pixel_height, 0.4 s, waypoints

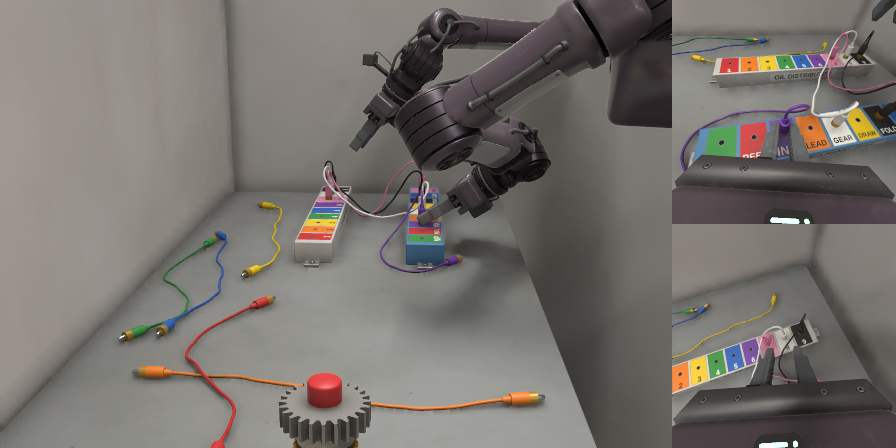R 44 286 1574, -57 79 23, 36 0 93, 27. L 159 384 1359, -77 57 29, 36 0 93, 13. Base. Camera 437, 0 28 96, 100 1 0

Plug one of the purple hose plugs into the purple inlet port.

R358142151499500500500 L425216053501501500514 B500500500
